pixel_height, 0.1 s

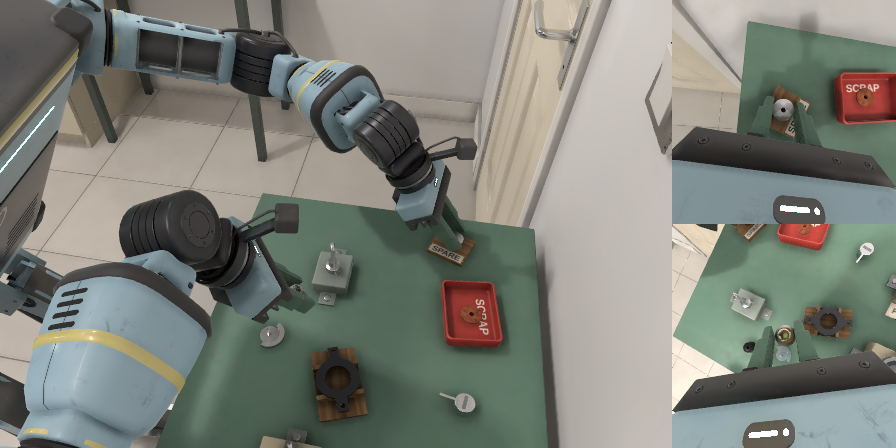R -54 552 401, 51 82 25, 45 0 -89, 28. L 178 635 569, 55 82 -16, -30 1 -95, 28. Base. Camera 662, -1 73 68, 100 1 0

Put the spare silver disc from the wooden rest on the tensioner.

R296291110500500500472 L454232031500500500472
